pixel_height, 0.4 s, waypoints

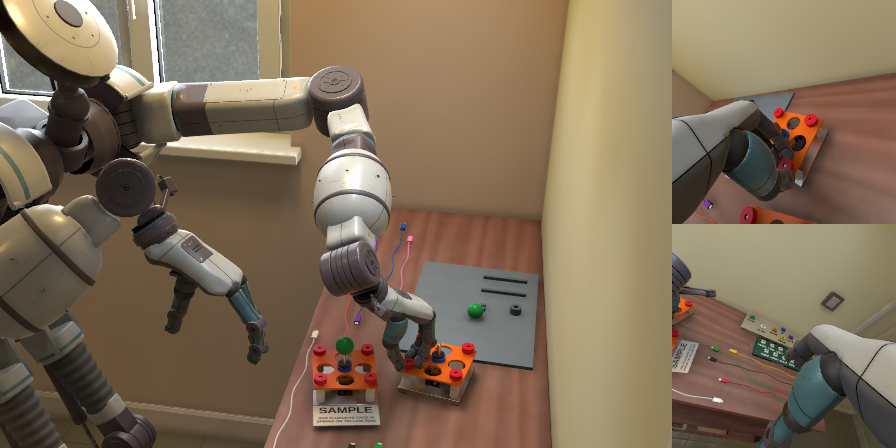R -170 741 1108, 0 100 0, 92 0 -40, 119, tips 21 -14 152, 30 130 154, 6 130 155. L 143 988 1401, 1 100 1, -84 2 -54, 12, tips 22 -41 152, 34 -75 155, 9 -73 153. Base. Camera 1059, 0 45 89, 100 -1 0

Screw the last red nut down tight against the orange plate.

R214333319 L407357073499550500488t503470488i497519493m499515493 B500500500
